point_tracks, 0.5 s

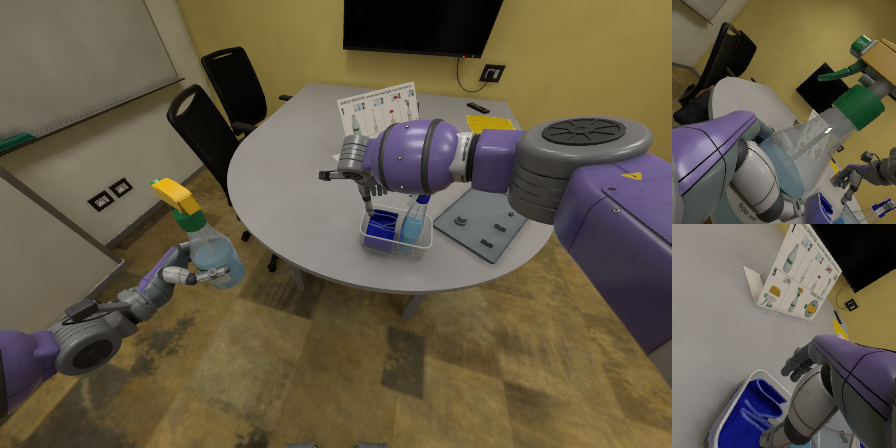R 106 -64 634, 25 70 67, 29 -71 64, 72, tips 15 4 124, 21 90 126, 4 91 125, -12 91 122. L -235 65 461, 93 -16 33, 35 70 -63, 61, tips 16 -11 124, 21 -89 127, 4 -86 125, -13 -88 121. Base. Head 0 48. Camera 588, 0 -67 -74
0: (365.5, 163.2, 0.554)
1: (369.2, 211.5, 0.604)
2: (375.1, 190.5, 0.663)
3: (0.015, 0.004, 0.124)
4: (0.021, 0.090, 0.126)
5: (0.004, 0.091, 0.125)
6: (-0.012, 0.091, 0.122)
10: (150.8, 267.5, 0.421)
11: (221.5, 270.7, 0.436)
12: (220.5, 239.7, 0.487)
13: (0.016, -0.011, 0.124)
14: (0.021, -0.089, 0.127)
15: (0.004, -0.086, 0.125)
16: (-0.013, -0.088, 0.121)
base: (0.000, 0.000, 0.000)
head: (0.000, 0.839)

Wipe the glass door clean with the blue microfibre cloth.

0: (369.9, 186.8, 0.602)
1: (373.1, 229.6, 0.653)
2: (378.1, 208.5, 0.712)
10: (150.4, 267.2, 0.420)
11: (221.2, 267.4, 0.440)
12: (220.4, 242.0, 0.481)
13: (0.019, -0.060, 0.108)
14: (0.021, -0.067, 0.127)
15: (0.005, -0.065, 0.120)
16: (-0.012, -0.080, 0.121)
head: (0.000, 0.837)
